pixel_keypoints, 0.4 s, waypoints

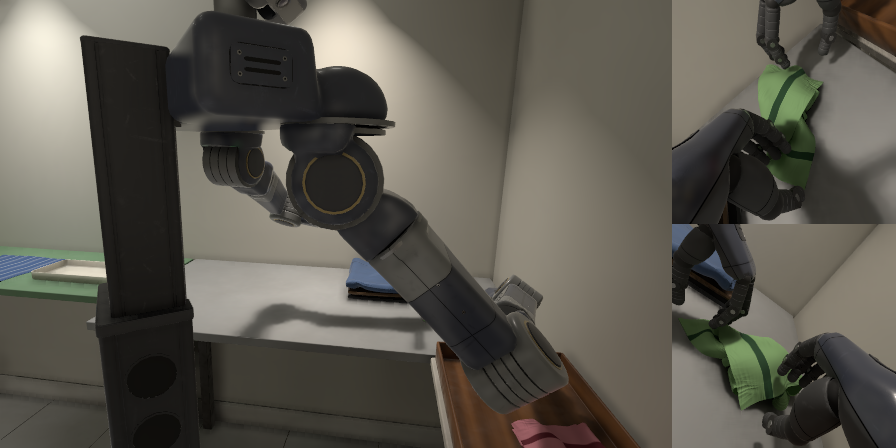R 378 245 923, 9 82 56, 25 -57 78, 45, tips 15 17 125, 21 76 125, 4 77 125, -13 77 122, -28 80 109. L 262 237 1038, -2 98 21, -99 -5 14, 40, tips 15 -19 125, 21 -74 125, 4 -74 125, -13 -74 122, -28 -77 109. Base. Camera 1259, 2 -98 -21

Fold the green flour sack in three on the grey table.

R659597502653665505651626511t500493500i500507500m500506500r500506500l500506500 L597566502584626502603629503t500499500i500501500m500501500r500500500l500501500 B500500500
